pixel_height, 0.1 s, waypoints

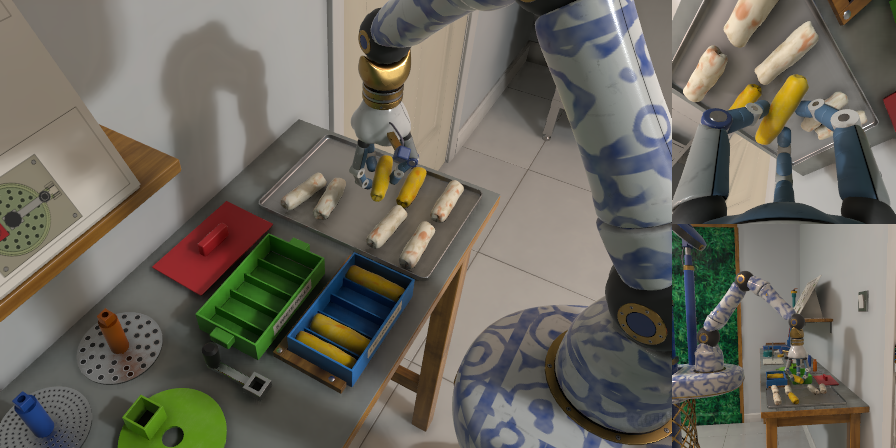R 63 667 760, -1 100 2, -97 -1 23, 32, tips 0 -26 147, 20 11 146, -20 12 146. Base. Camera 754, -1 72 70, 100 1 0

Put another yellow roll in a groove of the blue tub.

R369195092499465500486t500504499i498497499m502498499 B501500500
